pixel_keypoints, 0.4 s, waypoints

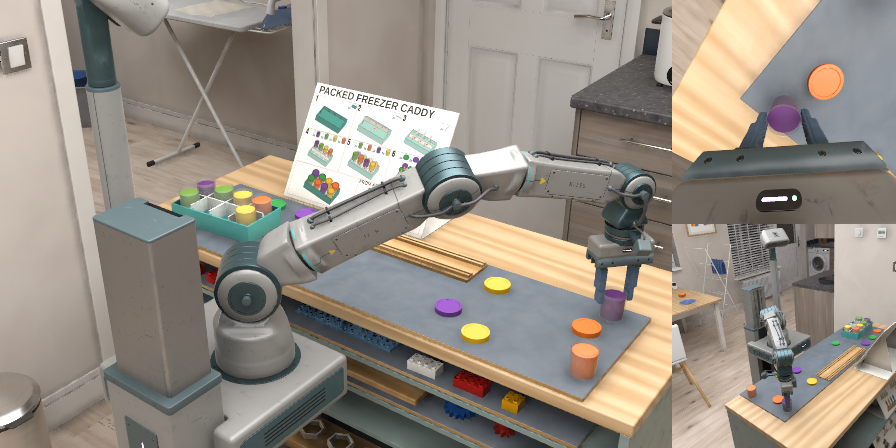R 527 134 1624, 1 90 43, -98 9 -15, 48. Base. Camera 910, -2 -90 -44

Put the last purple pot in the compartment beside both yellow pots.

R783514498788597498761601499
